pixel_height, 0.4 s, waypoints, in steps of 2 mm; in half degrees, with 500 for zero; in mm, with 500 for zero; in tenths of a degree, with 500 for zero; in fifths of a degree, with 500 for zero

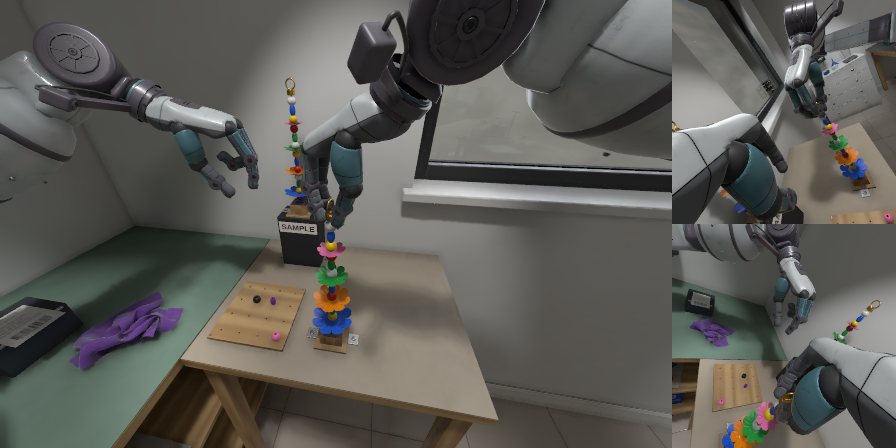R -5 158 306, -4 100 3, -66 -5 75, 5, tips 22 47 153, 33 72 154, 9 73 154. L -185 147 410, 28 96 6, -94 29 -17, 13, tips 21 -34 153, 23 -82 155, 8 -54 93. Base. Head 10 30. Camera 1269, 0 50 87, 100 0 0

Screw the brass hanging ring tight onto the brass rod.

R330213556500587500495t502519493i499489496m500491496 L238183561500500500501t500500500i500500500m500500500 B500500500
